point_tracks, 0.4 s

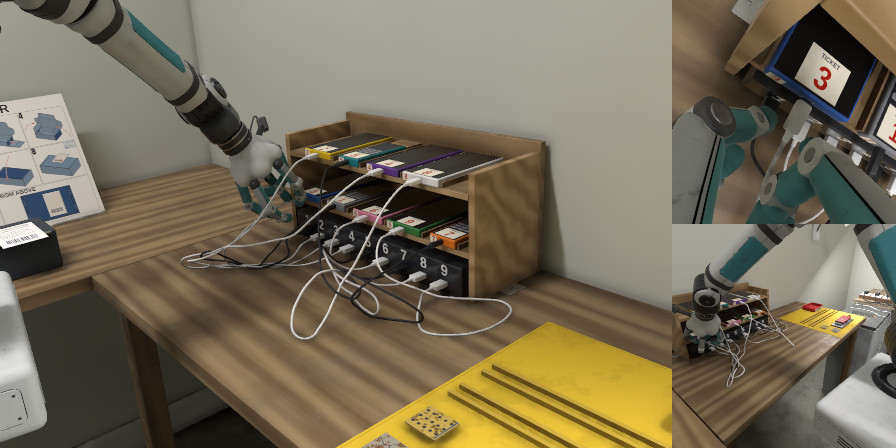R -86 -43 1226, 55 64 54, 37 38 -84, 37, tips 0 -22 147, -20 7 93, 11 16 147, -23 31 146, -37 -12 146. Base. Camera 459, -7 -94 -34
0: (248.9, 155.1, 1.162)
1: (284.1, 194.5, 1.250)
2: (293.8, 205.4, 1.202)
3: (0.000, -0.022, 0.147)
4: (-0.020, 0.007, 0.093)
5: (0.011, 0.016, 0.147)
6: (-0.023, 0.031, 0.146)
7: (-0.037, -0.012, 0.146)
base: (0.000, 0.000, 0.000)

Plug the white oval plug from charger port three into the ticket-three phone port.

0: (248.9, 155.2, 1.162)
1: (285.4, 196.2, 1.244)
2: (292.4, 204.0, 1.209)
3: (0.000, -0.008, 0.146)
5: (0.005, 0.006, 0.146)
6: (-0.022, 0.031, 0.146)
7: (-0.037, -0.012, 0.147)
